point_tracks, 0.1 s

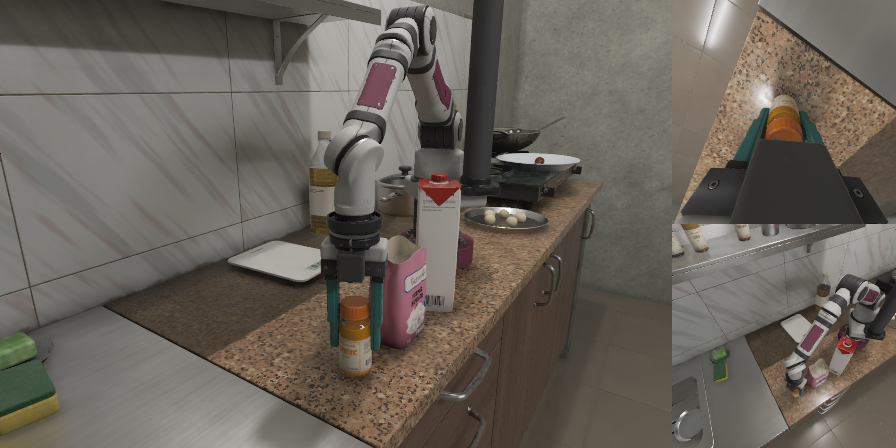R 26 153 601, 2 96 28, -98 -4 18, 43. Camera 1168, -2 -96 -28
0: (353.7, 253.1, 0.567)
1: (377.5, 338.8, 0.595)
2: (331.5, 334.9, 0.606)

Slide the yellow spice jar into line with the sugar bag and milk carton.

0: (353.6, 254.5, 0.567)
1: (373.6, 339.7, 0.596)
2: (335.0, 336.5, 0.606)
